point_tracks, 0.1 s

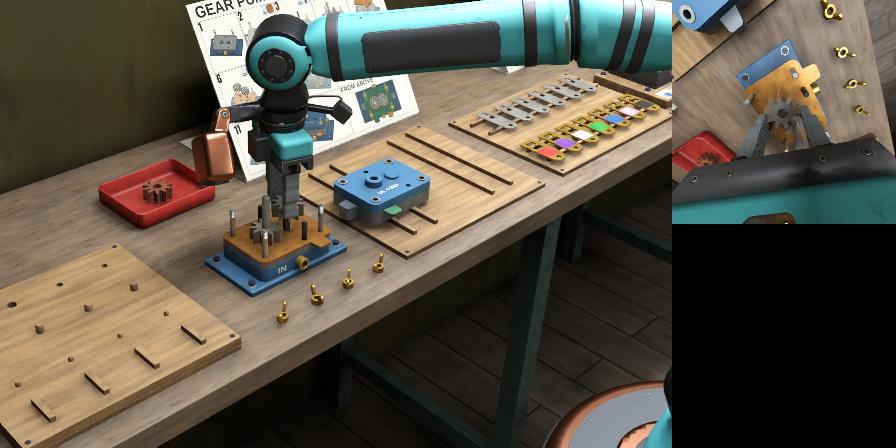R -77 -33 1384, -2 85 52, 43 48 -76, 45. Camera 795, 3 -85 -53
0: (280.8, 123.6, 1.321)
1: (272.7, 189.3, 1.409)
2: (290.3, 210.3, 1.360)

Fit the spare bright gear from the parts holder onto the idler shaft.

0: (280.8, 132.5, 1.328)
1: (274.1, 198.8, 1.412)
2: (288.8, 216.8, 1.370)
